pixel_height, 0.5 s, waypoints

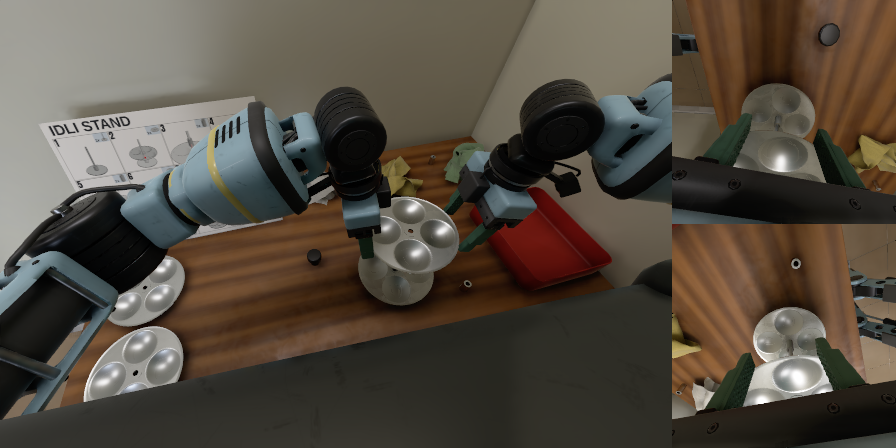R 217 377 274, -18 98 -1, 7 0 -100, 70. L 49 380 263, 17 99 1, -7 0 100, 71. Base. Camera 564, 0 80 60, 100 0 0

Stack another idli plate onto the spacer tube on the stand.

R451227184500500504499 L368232183501500496499 B500500500
